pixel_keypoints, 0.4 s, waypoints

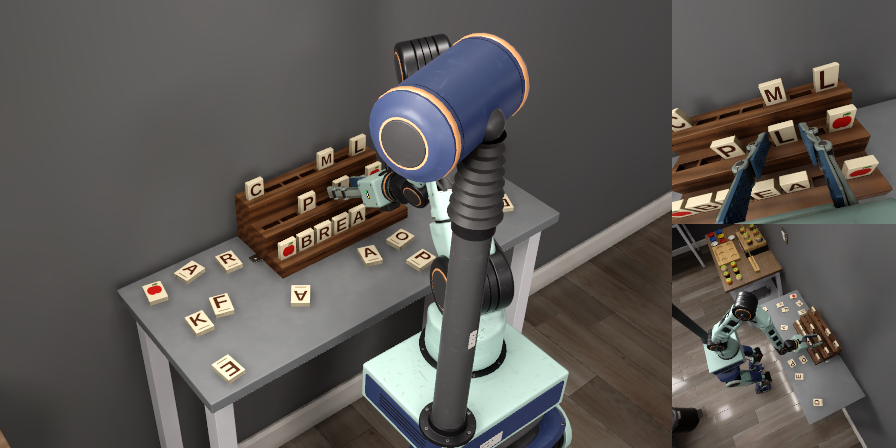R 23 -83 1940, -53 -3 85, 79 -37 48, 53. Base. Camera 1245, 0 -78 -62

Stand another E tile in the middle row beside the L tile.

R541443495 B500500500
